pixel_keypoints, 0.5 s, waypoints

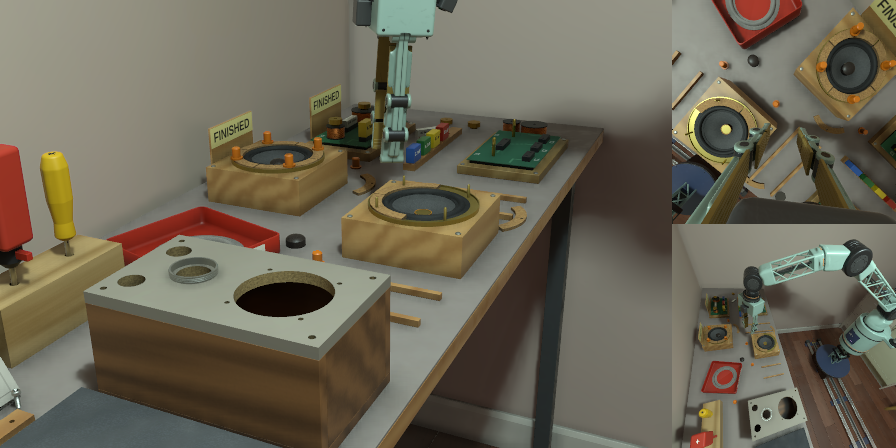R 78 -126 1240, -5 92 39, -15 -39 91, 55. Camera 1316, -2 -93 -38

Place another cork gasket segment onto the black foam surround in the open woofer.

R541279597520402578528366612
